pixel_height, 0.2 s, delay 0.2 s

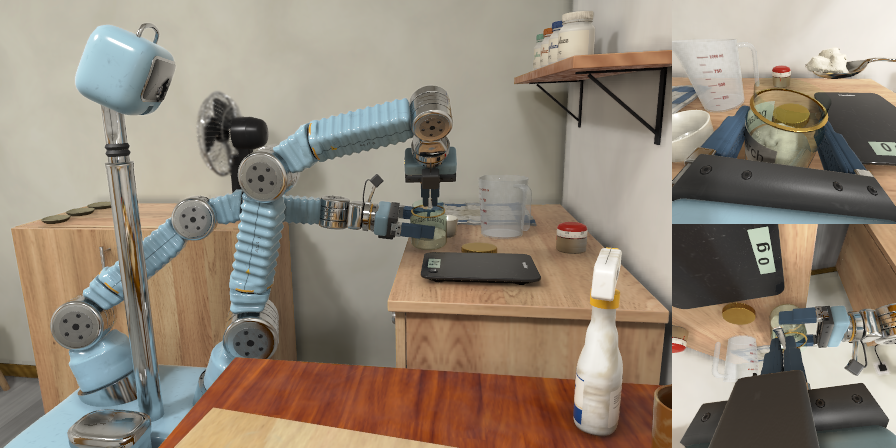R 185 193 1063, 10 77 63, -99 0 16, 7. L 204 275 1184, 98 13 -16, -18 19 -96, 83. Camera 341, -1 22 98, 100 4 0

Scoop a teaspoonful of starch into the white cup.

R435194147499494499493 L428226058480500505490
